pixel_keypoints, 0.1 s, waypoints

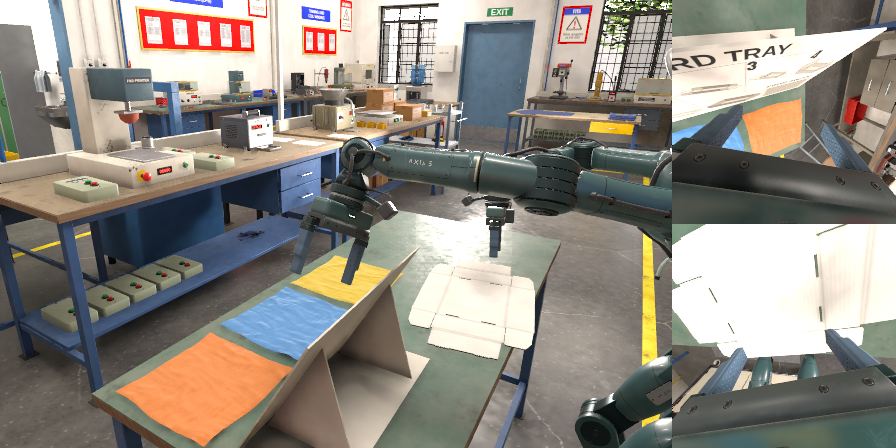R 442 72 1274, -1 99 10, 39 -9 92, 110. L -21 83 797, -31 95 -1, -71 -23 -67, 110. Base. Camera 621, 1 -94 -33

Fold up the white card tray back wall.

R655477493649549506653530504 L508472500458560500512579500 B500500500
